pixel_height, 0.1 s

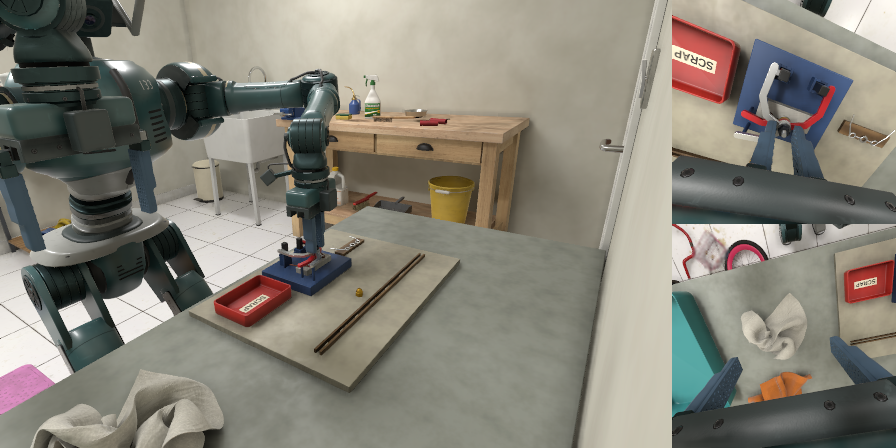R -262 147 409, 0 100 0, 56 0 83, 110. L -52 330 729, 0 100 0, 45 -1 89, 20. Base. Camera 413, -1 37 93, 100 3 0

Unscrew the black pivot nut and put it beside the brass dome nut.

R095217266 L314243083500556500500 B500500500
